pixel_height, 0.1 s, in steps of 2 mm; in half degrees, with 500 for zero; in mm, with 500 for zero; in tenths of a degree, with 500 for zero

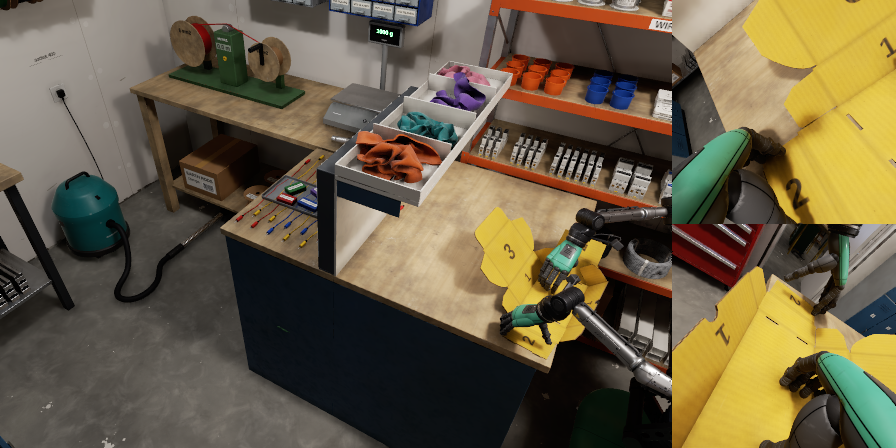R 709 1104 1074, 0 100 2, -73 1 -68, 64, tips 15 7 124, 21 86 126, 4 87 125, -12 86 122, -27 88 109. L 549 1094 867, 24 97 -6, 75 -23 -62, 96, tips 15 9 124, 21 -98 126, 5 -108 124, -13 -103 121, -28 -102 104. Base. Camera 1982, 1 63 78, 100 -1 0

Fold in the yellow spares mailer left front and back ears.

R556283436502500498502t500500500i501505501m500499500r500500500l500499500 L533336443498494497497t500500500i500496498m498507502r500500500l500500500 B500500500
